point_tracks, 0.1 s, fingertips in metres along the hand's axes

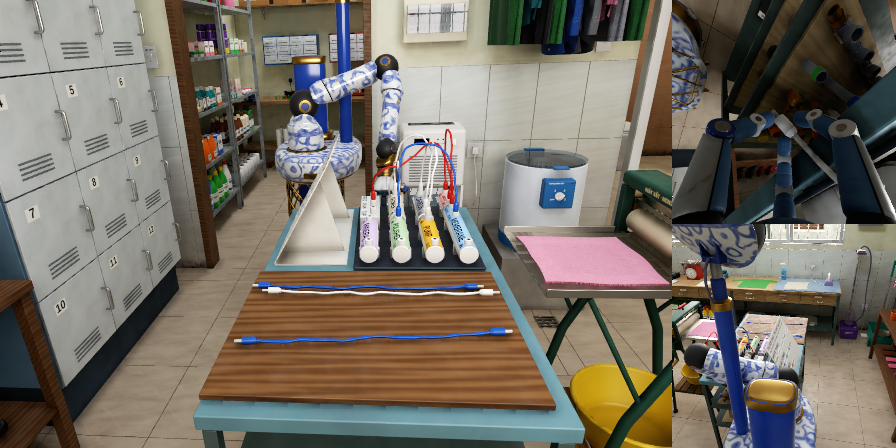R 172 -20 1637, -4 100 -9, -2 -9 -100, 27, tips 0 -21 146, 18 11 147, -19 11 146. Base. Camera 1345, -4 -93 -37
0: (384.2, 184.4, 1.648)
1: (382.5, 218.2, 1.660)
2: (383.7, 216.8, 1.614)
3 thumb: (0.000, -0.021, 0.146)
4 index: (0.018, 0.011, 0.147)
5 middle: (-0.019, 0.011, 0.146)
base: (0.000, 0.000, 0.000)

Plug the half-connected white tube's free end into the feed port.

0: (384.0, 185.9, 1.647)
1: (382.6, 219.6, 1.656)
2: (383.6, 218.5, 1.617)
3 thumb: (0.000, -0.017, 0.146)
4 index: (0.014, 0.008, 0.147)
5 middle: (-0.016, 0.009, 0.146)
